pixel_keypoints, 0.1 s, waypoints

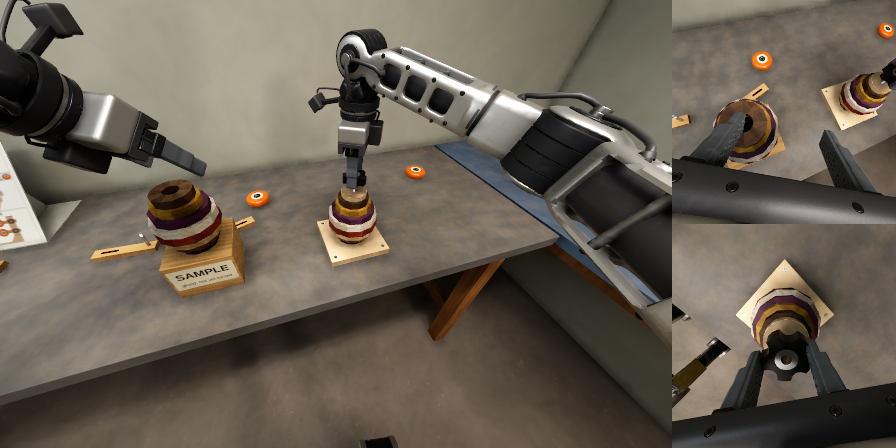R 39 -102 498, 0 73 68, 26 -66 71, 45. L -238 -88 335, 17 14 98, 96 18 -19, 82. Base. Head -6 43. Camera 461, 0 -73 -68

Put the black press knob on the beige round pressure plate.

R521349519514444525519424509 L225332502 B500500500 E498500
